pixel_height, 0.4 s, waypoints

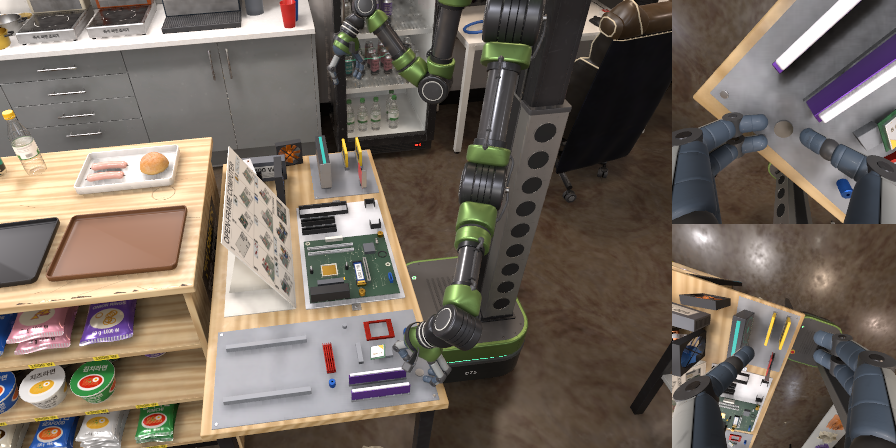R 5 773 1652, 0 100 0, 86 0 50, 65, tips 0 -42 145, 12 40 146, -12 40 146. L 153 1066 689, 0 100 0, -78 0 63, 31, tips 0 24 129, 12 -24 131, -12 -23 131. Base. Camera 1068, -3 65 76, 100 4 0

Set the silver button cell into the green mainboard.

R346076295500500500501t500500500i500500500m500500500 L419372000500498500501t500500500i500500500m500500500 B500500500
